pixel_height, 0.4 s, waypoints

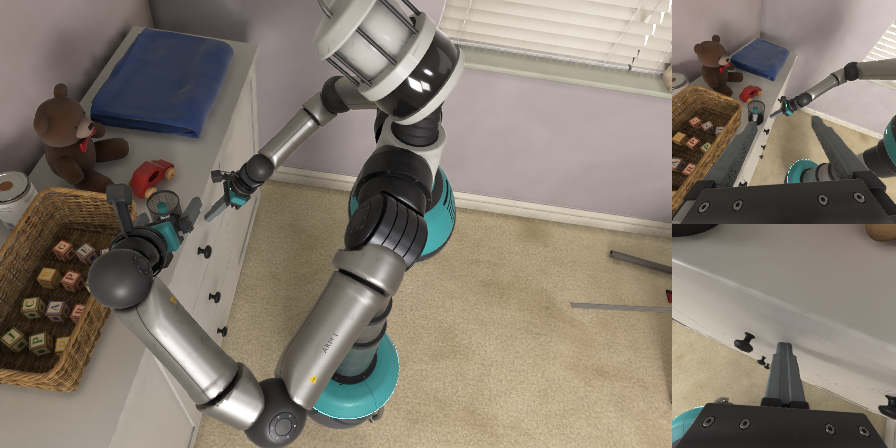R -245 1042 791, -62 77 -15, -23 0 97, 0. L -209 614 470, -3 52 85, 93 -29 21, 80. Camera 1199, 8 79 60, 99 -10 0

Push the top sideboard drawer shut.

R208215156500500500500 L169211586
